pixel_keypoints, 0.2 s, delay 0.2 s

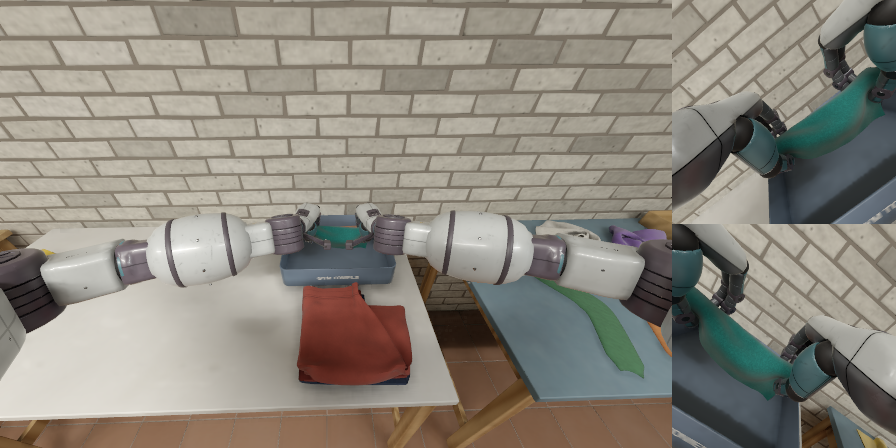R 92 25 806, -1 45 89, -14 -88 45, 27, tips 22 34 153, 30 81 155, 6 82 155. L -80 25 806, 0 46 89, -15 88 -45, 27, tips 22 -35 153, 30 -83 154, 6 -82 154. Base. Head 0 38. Camera 1502, 0 -79 -62

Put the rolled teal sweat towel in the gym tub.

R530469562527503557526489551t499501500i500498499m500499500 L475470560477503557480490550t500499500i500500500m500501500 B500500500
